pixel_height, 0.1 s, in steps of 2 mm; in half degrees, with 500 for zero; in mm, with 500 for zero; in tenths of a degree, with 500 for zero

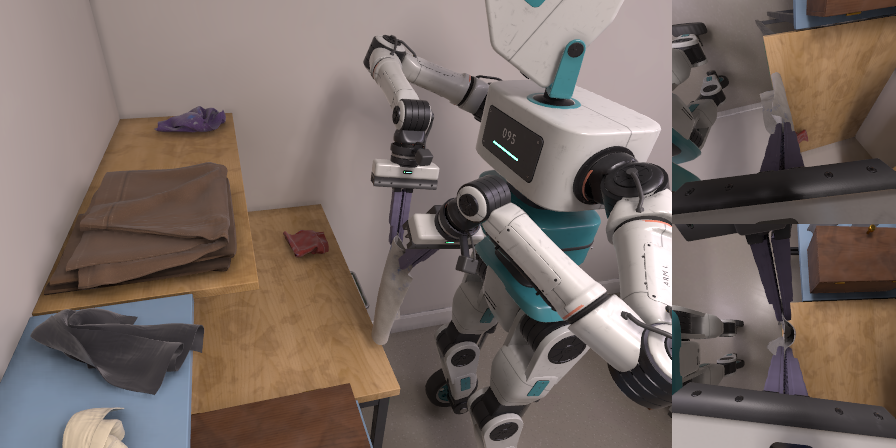R 143 536 757, -5 97 -23, -100 -6 -4, 3. L 158 540 683, -28 84 46, -95 -17 -27, 3. Base. Camera 1575, 1 55 83, 100 -3 0

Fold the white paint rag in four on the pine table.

R401241518495485503501 L414265517497501494501 B500500500
